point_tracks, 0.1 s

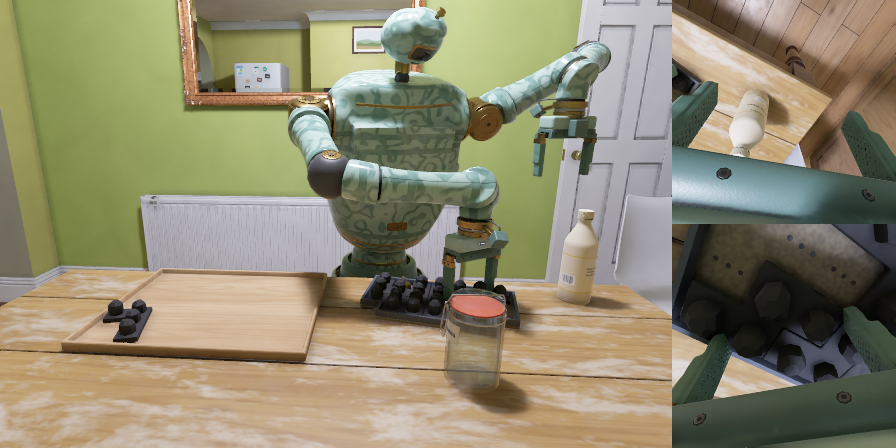R 277 136 870, 0 97 25, -90 11 -43, 100. L 517 -123 961, 0 97 25, 98 -5 19, 110. Base. Camera 1040, 0 -97 -25
0: (472.8, 232.8, 0.839)
1: (489.5, 283.2, 0.895)
2: (445.7, 293.6, 0.844)
10: (567.6, 115.4, 0.930)
11: (584.7, 168.6, 0.973)
12: (535.1, 170.1, 0.948)
base: (0.000, 0.000, 0.000)

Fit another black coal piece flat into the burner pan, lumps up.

0: (473.0, 232.5, 0.839)
1: (489.7, 283.0, 0.895)
2: (445.8, 293.4, 0.844)
